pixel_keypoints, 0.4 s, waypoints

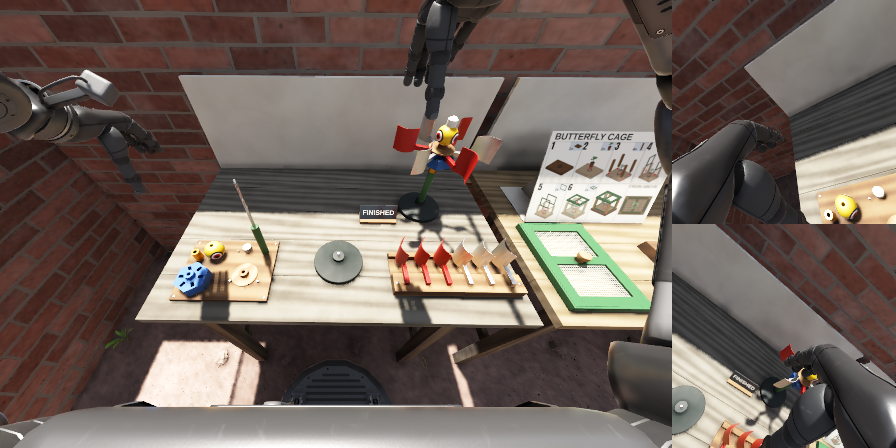R 122 -189 320, 0 65 76, 0 -76 65, 96, tips 15 -12 123, 21 106 124, 4 106 125, -13 107 122, -28 104 102. L -365 -111 432, 3 56 83, 21 81 -56, 96, tips 15 12 123, 21 -106 124, 4 -106 125, -13 -107 122, -28 -104 102. Base. Head 0 50. Camera 614, 0 -64 -77

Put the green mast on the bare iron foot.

R618124497 L269448610331536576338474578
